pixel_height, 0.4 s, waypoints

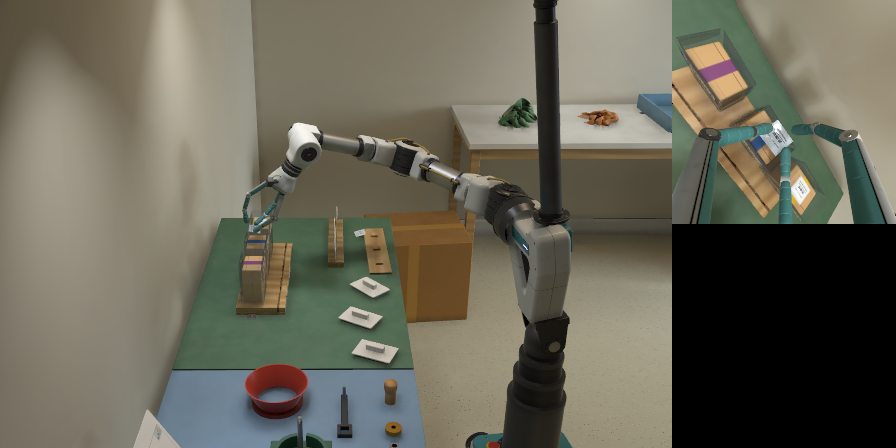R -253 964 2041, -56 83 0, -41 -28 87, 33, tips 0 -25 199, 17 10 198, -20 14 199. Base. Camera 1156, 0 43 90, 100 0 0

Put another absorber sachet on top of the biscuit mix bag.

R252223191500499500485t500503499i500500500m503496499 B500500500
